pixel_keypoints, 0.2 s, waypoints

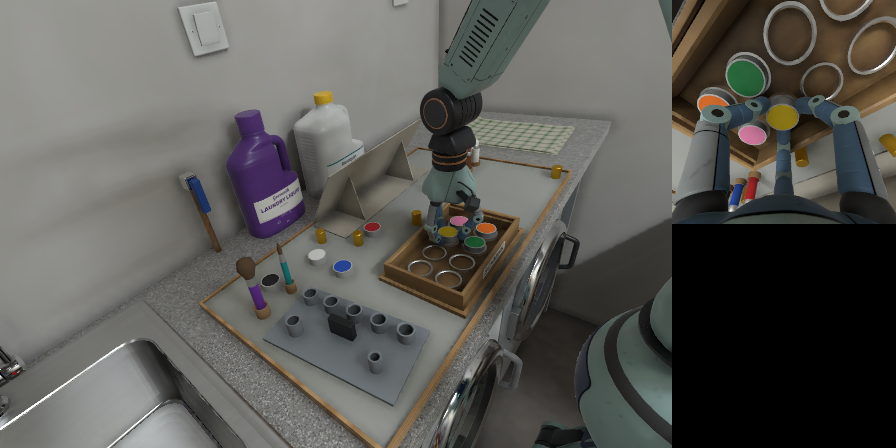R 225 17 706, 15 83 54, -93 -8 37, 34, tips 0 -26 146, 20 11 147, -22 12 146. Base. Camera 475, -15 -82 -55

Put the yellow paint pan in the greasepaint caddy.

R611433501625514499594510502t500498500i502502500m498502500
